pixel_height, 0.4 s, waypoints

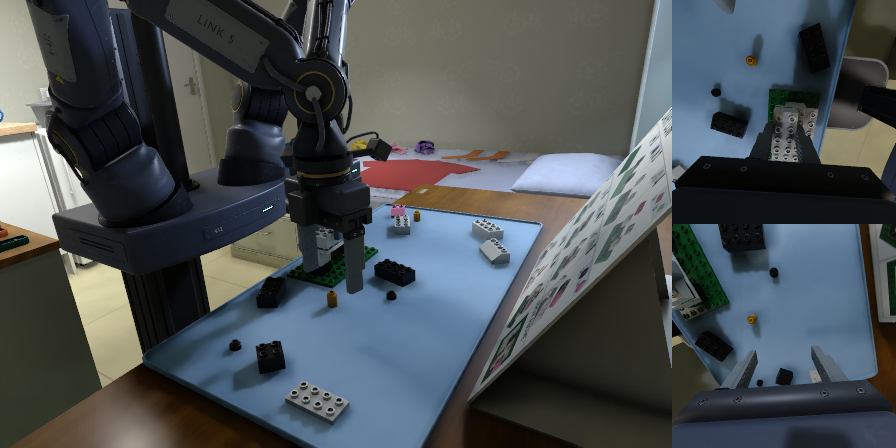R -22 248 502, 0 100 0, 65 0 -76, 77. L -29 260 683, 0 100 0, -84 0 55, 30. Base. Camera 346, -2 34 94, 100 7 0

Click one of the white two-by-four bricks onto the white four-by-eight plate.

R330270098 L328236073500500500470
